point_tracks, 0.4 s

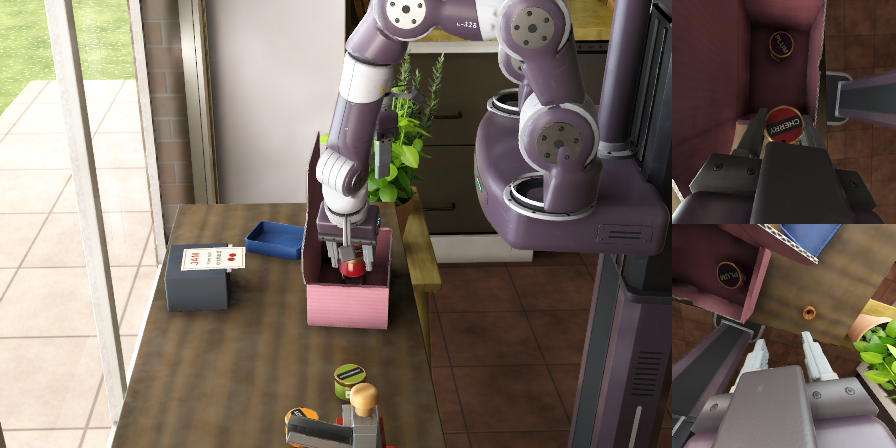R 75 -114 1676, 1 88 47, -49 -40 77, 50. L 29 59 1455, 9 63 77, 98 9 -18, 47. Base. Camera 871, 0 -88 -47
0: (373.8, 107.1, 1.620)
1: (382.9, 171.4, 1.649)
2: (364.0, 158.9, 1.703)
10: (346.9, 213.0, 1.362)
11: (371.7, 259.8, 1.448)
12: (332.8, 255.8, 1.461)
base: (0.000, 0.000, 0.000)

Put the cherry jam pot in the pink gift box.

0: (373.9, 107.1, 1.620)
1: (383.0, 171.4, 1.649)
2: (364.1, 158.9, 1.703)
10: (352.4, 190.0, 1.439)
11: (369.9, 234.0, 1.530)
12: (338.6, 232.7, 1.535)
